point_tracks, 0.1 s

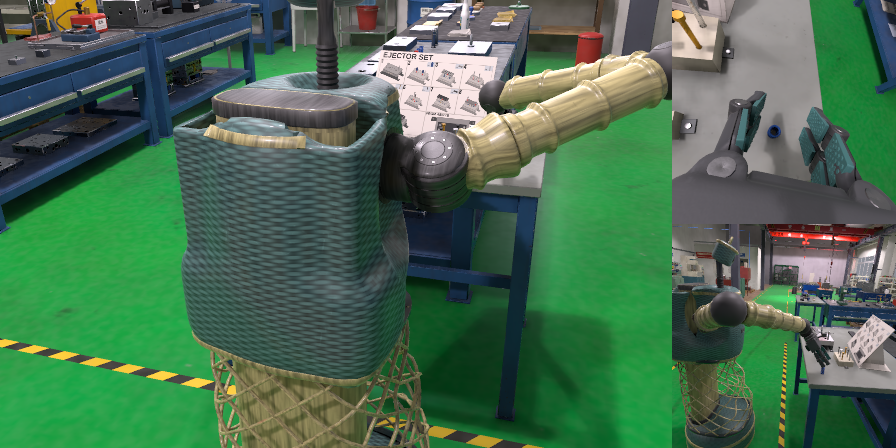R 503 -225 1909, 37 47 80, 84 21 -51, 56. Base. Camera 706, -3 -90 -42
0: (501.3, 120.9, 1.813)
1: (495.5, 143.6, 1.928)
2: (520.9, 147.6, 1.889)
base: (0.000, 0.000, 0.000)

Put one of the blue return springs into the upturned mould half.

0: (500.8, 122.0, 1.814)
1: (495.1, 144.7, 1.930)
2: (520.3, 148.6, 1.891)
